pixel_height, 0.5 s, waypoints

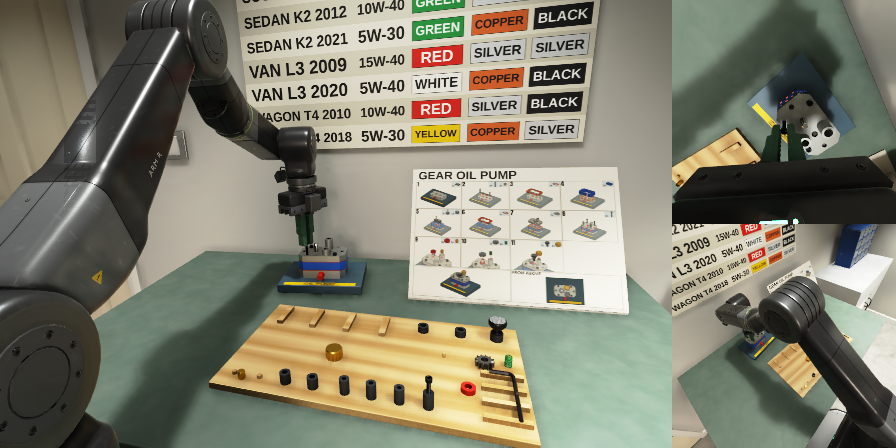R -87 291 875, 0 100 0, 70 0 72, 9. Base. Camera 410, -1 28 96, 100 5 0

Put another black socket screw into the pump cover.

R306247097500500500492 B500500500
